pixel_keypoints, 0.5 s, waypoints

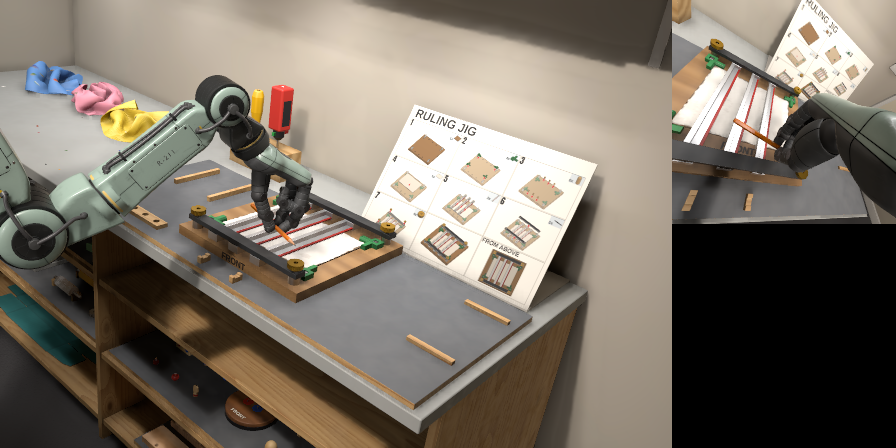R -109 -3 1243, -12 91 40, 86 -11 50, 1, tips 19 46 148, 30 66 150, 8 67 150, -13 52 68. Base. Camera 1406, 12 -90 -42

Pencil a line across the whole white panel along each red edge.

R382442481388532495394527494t503523491i499488496m499488494r500500500 B500500500
